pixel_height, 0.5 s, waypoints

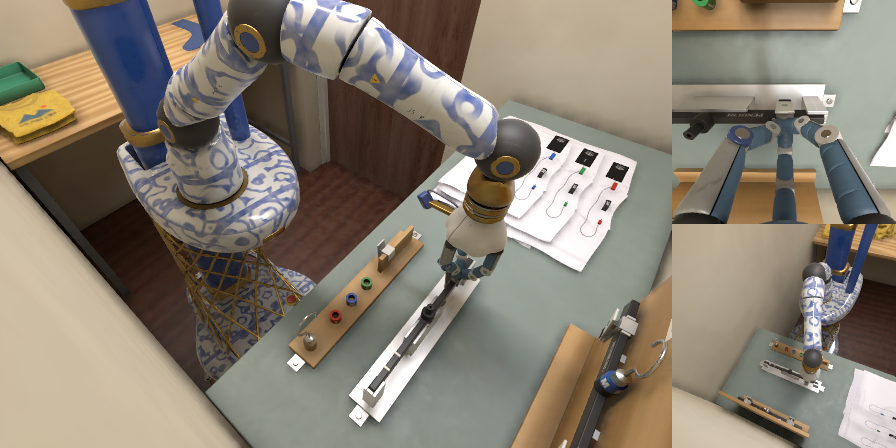R 204 528 359, 1 100 -2, 95 0 33, 0, tips 0 -4 146, 5 4 146, -4 4 146. Base. Camera 613, -1 75 66, 100 2 0

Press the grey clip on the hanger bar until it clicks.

R459268087501500501562t500537466i459475448m542474446 B500500500
